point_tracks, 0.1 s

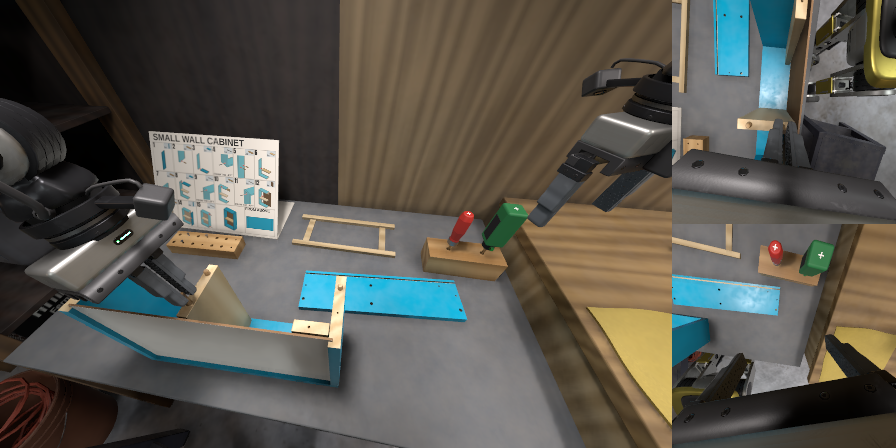R 330 -22 309, 0 72 70, 97 -18 18, 109. L -209 92 301, 26 74 62, -25 68 -69, 6. Base. Head 0 44. Camera 541, 0 -72 -70
0: (662.1, 116.2, 0.226)
1: (536.7, 215.6, 0.298)
2: (608.9, 199.7, 0.321)
10: (97.1, 226.6, 0.226)
11: (172.0, 300.5, 0.292)
12: (186.3, 283.2, 0.310)
base: (0.000, 0.000, 0.000)
head: (0.000, 0.770)

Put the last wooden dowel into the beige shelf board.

0: (661.3, 116.3, 0.227)
1: (536.4, 215.6, 0.298)
2: (608.5, 199.7, 0.322)
10: (100.5, 228.9, 0.229)
11: (175.7, 299.2, 0.297)
12: (186.4, 285.9, 0.311)
